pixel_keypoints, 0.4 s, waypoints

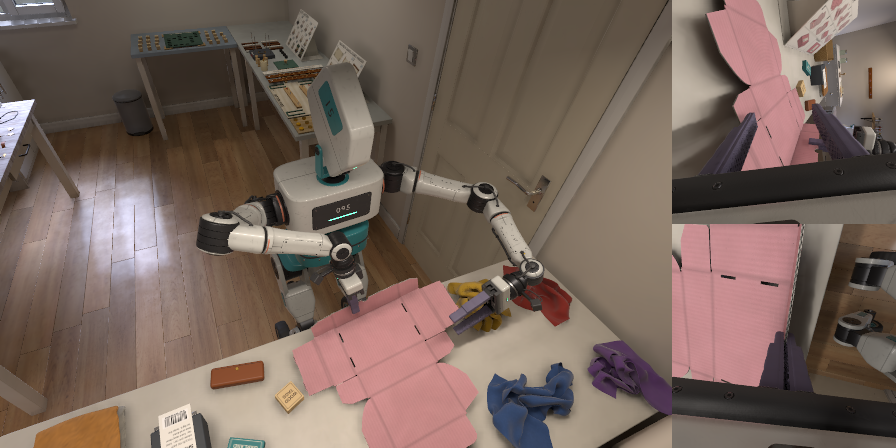R 56 255 1098, 19 76 61, -37 -52 77, 3. L 342 282 1022, -83 56 -3, -36 -58 -73, 80. Base. Camera 1054, 2 -72 -69

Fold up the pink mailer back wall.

R506578499516620501514616495 L653625539621654531619663541 B500500500
